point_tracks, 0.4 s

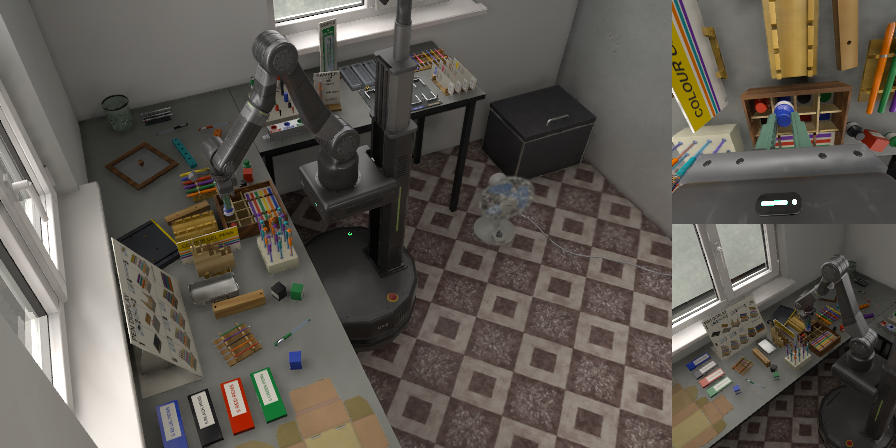R -367 -71 2014, 2 69 72, -37 -67 65, 20. Base. Camera 1514, -2 -69 -72
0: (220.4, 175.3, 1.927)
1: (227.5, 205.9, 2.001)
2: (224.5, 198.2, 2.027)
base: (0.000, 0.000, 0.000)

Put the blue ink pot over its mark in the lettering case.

0: (221.5, 179.4, 1.941)
1: (228.3, 209.0, 2.017)
2: (225.8, 202.6, 2.038)
